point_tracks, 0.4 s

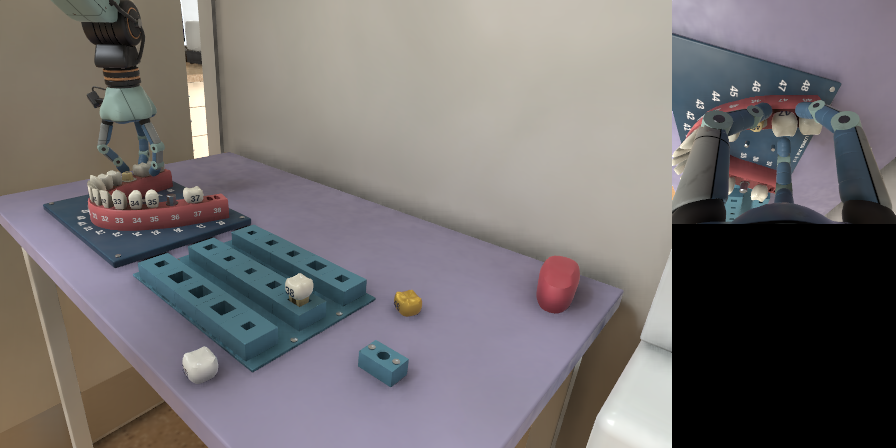R -380 -113 903, -1 90 44, 85 -22 48, 43, tips 0 -25 146, 21 12 147, -34 20 147. Base. Camera 335, 4 -92 -40
0: (125.9, 100.7, 0.850)
1: (119.9, 166.7, 0.887)
2: (154.2, 161.3, 0.918)
3: (0.000, -0.025, 0.146)
4: (0.021, 0.012, 0.147)
5: (-0.034, 0.020, 0.147)
base: (0.000, 0.000, 0.000)

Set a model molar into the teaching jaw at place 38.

0: (124.4, 84.8, 0.837)
1: (118.4, 152.5, 0.874)
2: (153.3, 147.4, 0.905)
